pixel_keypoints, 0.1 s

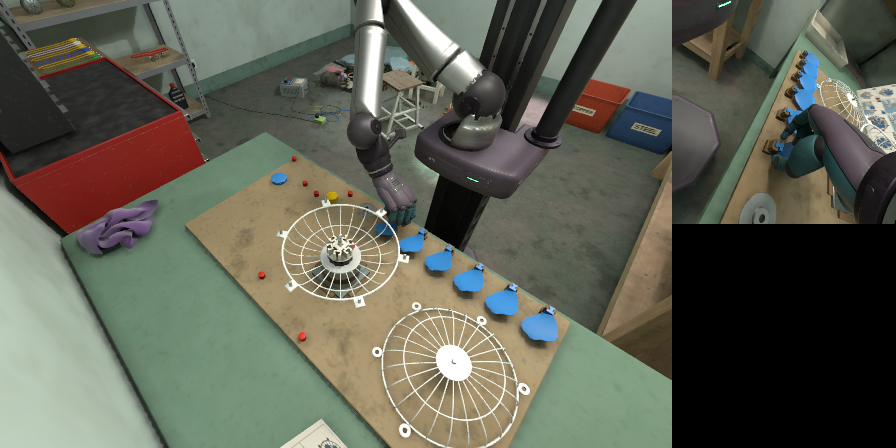R 157 -16 778, 3 66 75, 68 54 -50, 16, tips 15 25 124, 15 68 125, 6 44 74, -10 40 67, -22 39 60. Base. Camera 626, -3 -65 -76

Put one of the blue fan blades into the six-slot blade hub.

R566436501555485498564494503t500503500i500498500m500500500r500500500l500500500 B500500500
